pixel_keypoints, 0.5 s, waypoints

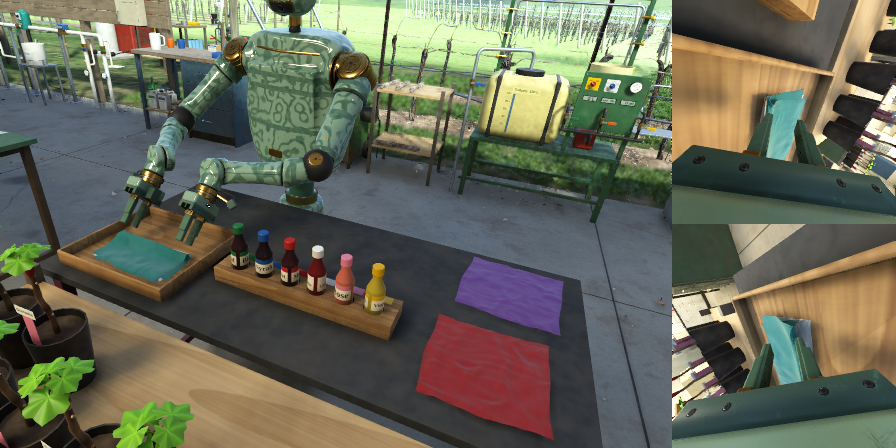R -598 -8 1203, -34 91 -23, 26 32 91, 31. L -413 41 1132, -34 91 -23, -27 -33 -90, 31. Base. Camera 666, 5 -88 -48

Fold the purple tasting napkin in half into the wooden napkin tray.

R322400495299452498320462524 L378420494355477498374485526 B500500500
